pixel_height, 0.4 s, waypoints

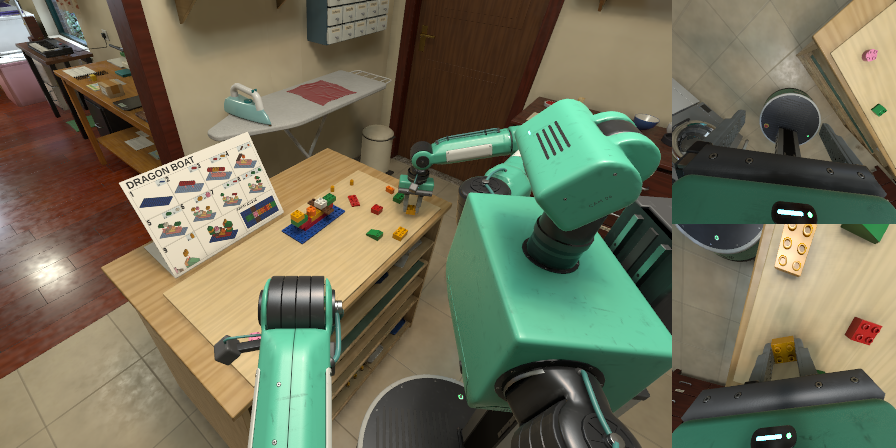R 284 749 976, 0 100 -1, -99 0 16, 30. L -34 539 242, 0 100 0, 0 0 100, 110. Base. Camera 792, 2 65 76, 100 -3 0

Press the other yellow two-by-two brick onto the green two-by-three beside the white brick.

R370195087500530499490 L303390253500500500500
